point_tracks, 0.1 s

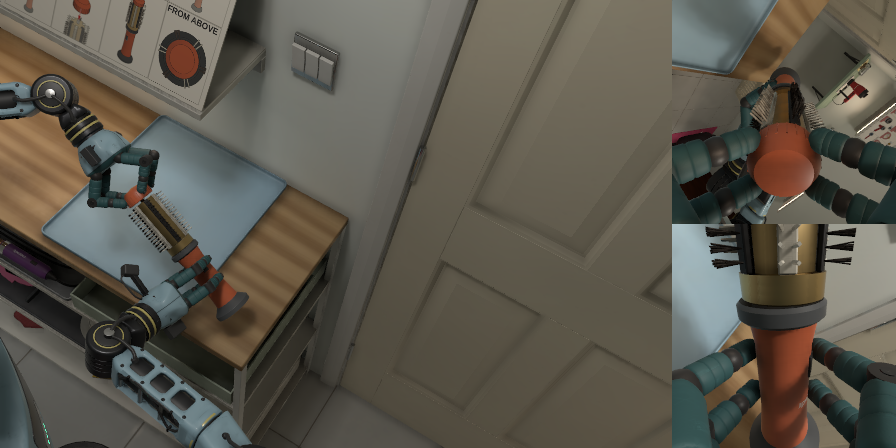R -232 87 1251, 53 -47 70, 64 -32 -70, 34, tips 19 -25 130, 19 25 130, -19 24 130, -19 -24 131. L -329 -39 1219, 60 78 19, 79 -55 -26, 28, tips 19 23 108, 19 -22 109, -19 -22 109, -19 22 108. Base. Camera 1213, 13 -56 -81
0: (153.4, 311.6, 1.166)
1: (194.4, 277.1, 1.269)
2: (210.3, 268.8, 1.232)
3: (0.019, -0.025, 0.130)
4: (0.019, 0.025, 0.130)
5: (-0.019, 0.024, 0.130)
6: (-0.019, -0.024, 0.131)
10: (94.9, 143.8, 1.197)
11: (152.0, 192.3, 1.213)
12: (131.3, 208.1, 1.226)
13: (0.019, 0.023, 0.108)
14: (0.019, -0.022, 0.109)
15: (-0.019, -0.022, 0.109)
16: (-0.019, 0.022, 0.108)
base: (0.000, 0.000, 0.000)

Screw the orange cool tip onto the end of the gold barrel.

0: (152.9, 311.1, 1.165)
1: (196.0, 275.4, 1.263)
2: (207.5, 269.4, 1.236)
3: (0.019, 0.006, 0.117)
4: (0.018, -0.021, 0.101)
5: (-0.020, -0.021, 0.101)
6: (-0.020, 0.021, 0.101)
10: (94.7, 144.6, 1.198)
11: (145.5, 197.7, 1.207)
12: (137.9, 203.7, 1.232)
13: (0.019, 0.016, 0.105)
14: (0.019, -0.013, 0.104)
15: (-0.019, -0.012, 0.103)
16: (-0.019, 0.012, 0.103)
